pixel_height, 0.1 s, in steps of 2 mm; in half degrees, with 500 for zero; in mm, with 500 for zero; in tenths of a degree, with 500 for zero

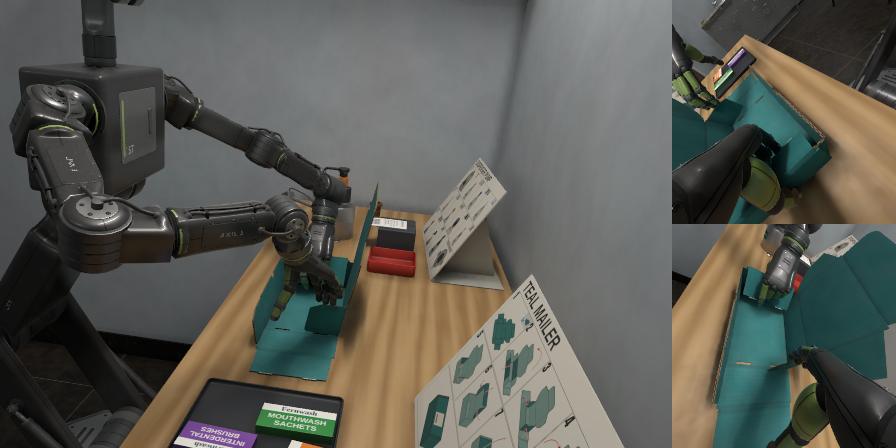R -28 503 942, -7 99 -10, 57 12 81, 96, tips 15 -26 115, 21 119 116, 5 120 116, -13 120 113, -28 116 93. L -17 564 1222, 5 99 16, 25 -16 96, 29, tips 17 -16 124, 14 -74 125, 6 -45 62, -10 -43 56, -22 -42 51. Base. Camera 1394, 3 32 95, 100 -8 0

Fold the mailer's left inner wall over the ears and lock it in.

R293309441499516502500t500500500i500500500m500499501r500500500l500500500 L309277414500500501485t502485498i502513498m500500501r500501500l500500500 B500500500
